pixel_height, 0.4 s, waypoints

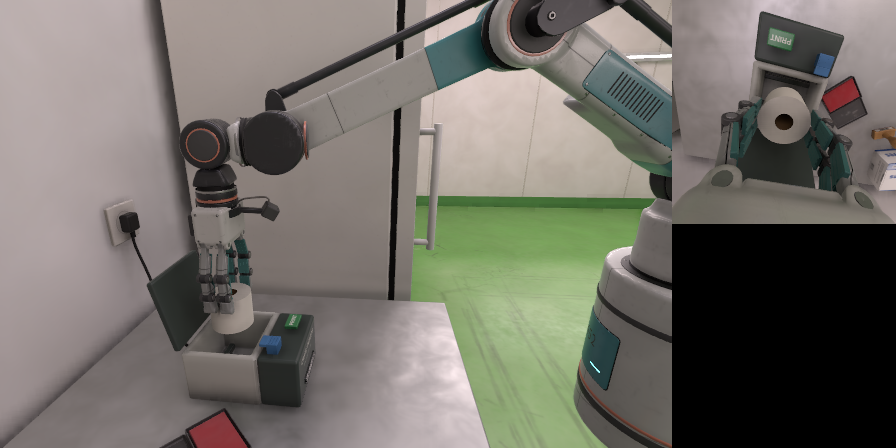R -192 302 550, 0 100 0, -13 0 -99, 71. Camera 479, -1 32 95, 100 2 0

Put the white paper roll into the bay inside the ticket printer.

R229305147500500500492
